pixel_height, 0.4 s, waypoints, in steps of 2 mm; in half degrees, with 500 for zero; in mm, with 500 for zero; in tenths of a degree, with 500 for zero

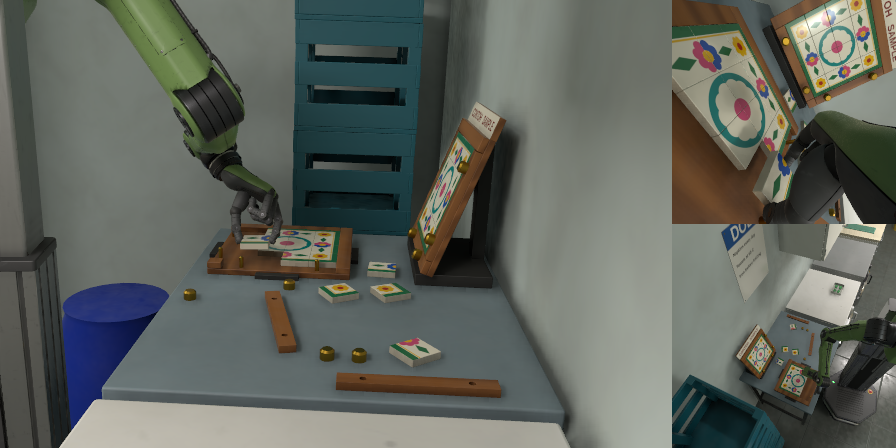R -138 384 1239, 2 86 -51, 100 -4 -3, 30, tips 15 16 124, 15 77 125, 6 45 63, -10 42 56. Base. Camera 1283, 1 27 96, 100 -3 0

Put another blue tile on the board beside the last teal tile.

R255250436498502505485t502522495i502478495r500500500 B500500500
